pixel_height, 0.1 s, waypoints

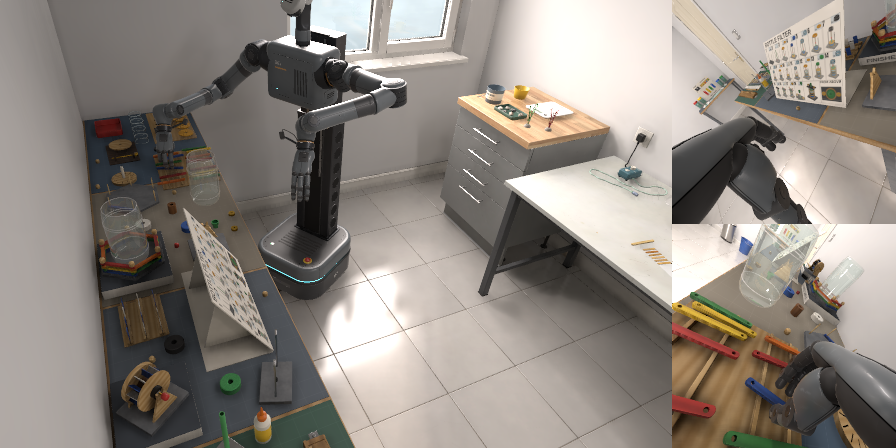R -667 1104 1834, -1 100 0, 13 0 -99, 21, tips 17 28 124, 25 65 125, 6 65 125, -13 40 67. L -81 939 1436, 1 100 0, 5 0 100, 96, tips 17 13 122, 29 -106 123, 6 -107 125, -18 -107 121. Base. Camera 1143, 3 61 80, 100 -6 0

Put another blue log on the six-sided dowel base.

R170164031500502500499t500500500i500500500m500500500r500501500 L298187204 B499500500
